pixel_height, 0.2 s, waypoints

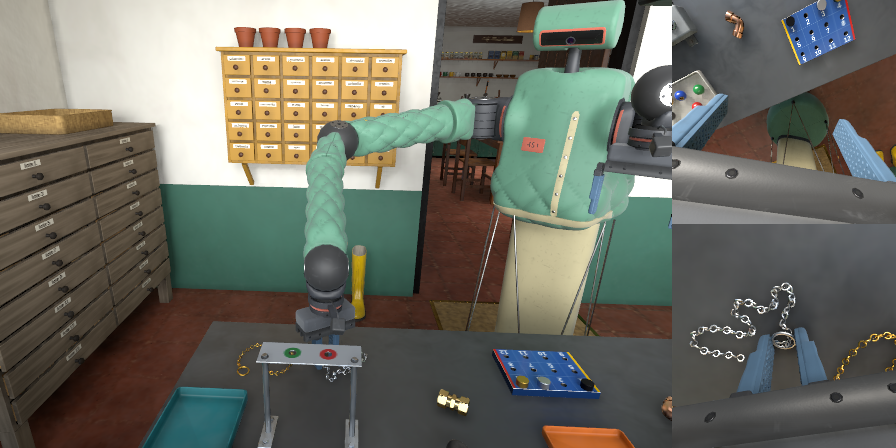R -13 539 701, 0 100 0, -87 0 -49, 23. L 540 216 705, 0 100 0, -76 0 65, 110. Camera 551, 1 33 94, 100 -2 0

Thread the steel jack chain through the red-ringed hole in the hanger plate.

R324353025500500500496 L630213335500500500500
